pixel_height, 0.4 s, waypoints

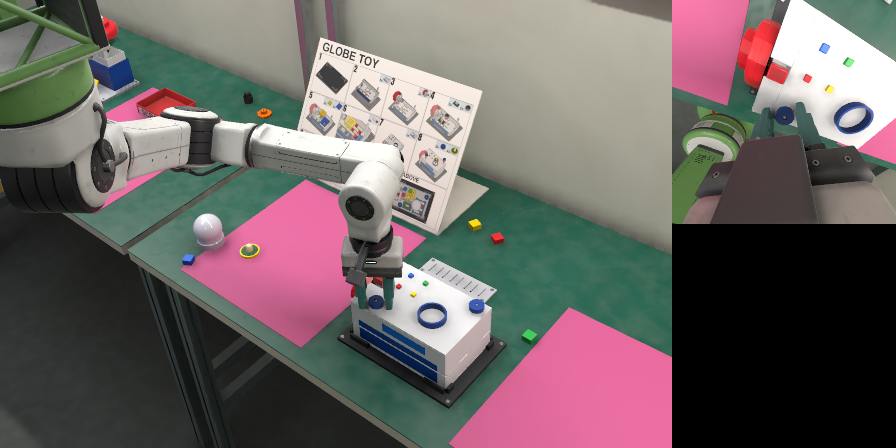R -12 958 949, 0 100 0, 99 0 -12, 34. Base. Camera 1068, -5 64 77, 100 8 0

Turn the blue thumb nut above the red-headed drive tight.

R375299110500498499478 B500500500
